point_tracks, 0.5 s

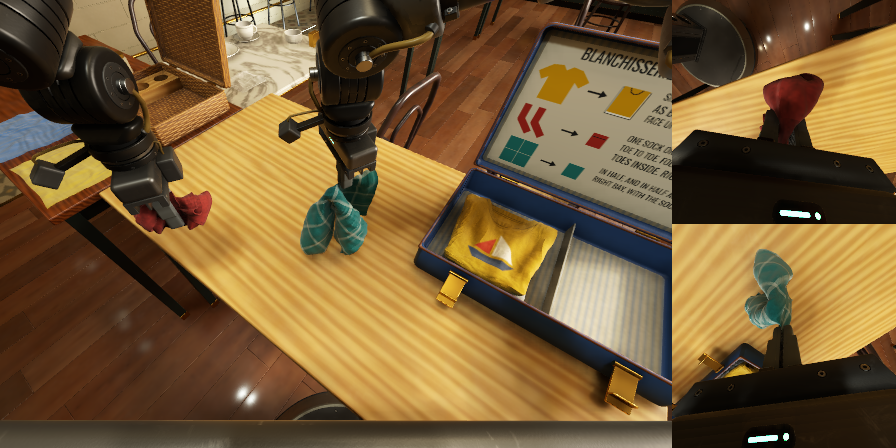R 16 -82 527, 1 49 87, -44 -78 45, 2. L -258 -13 458, 0 61 79, -38 -73 57, 13. Base. Head 0 52. Camera 556, 0 -61 -79
0: (345.6, 127.2, 0.423)
1: (346.6, 182.7, 0.523)
2: (341.3, 174.2, 0.532)
10: (131.0, 154.8, 0.363)
11: (172.6, 207.6, 0.468)
12: (173.8, 222.4, 0.449)
base: (0.000, 0.000, 0.000)
head: (0.001, 0.909)

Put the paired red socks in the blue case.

0: (348.6, 133.3, 0.453)
1: (346.6, 185.0, 0.552)
2: (341.7, 177.7, 0.561)
10: (131.0, 154.7, 0.363)
11: (172.7, 209.0, 0.465)
12: (173.7, 220.8, 0.451)
